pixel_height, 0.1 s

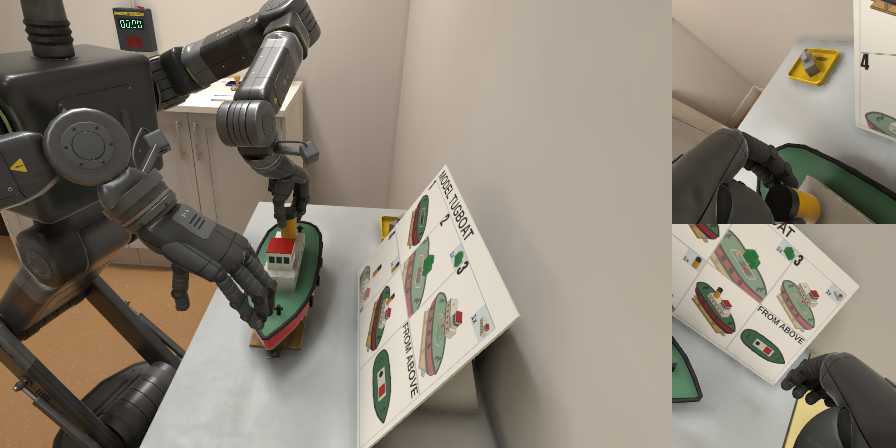R -125 339 394, 0 100 0, 100 0 -5, 82, tips 15 -2 124, 21 95 125, 4 95 125, -12 96 122, -28 96 106. L -76 386 702, -6 100 -3, -47 -6 -88, 22, tips 15 -26 124, 24 -63 125, 6 -63 126, -10 -42 56, -22 -42 51. Base. Camera 552, 2 49 87, 100 -3 0

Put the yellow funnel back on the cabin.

R222303213500500500499t500500500i500500500m500500500r500500500l500500500 L288217164500505500485t501482495i499508498m500510496r500500500l501501501
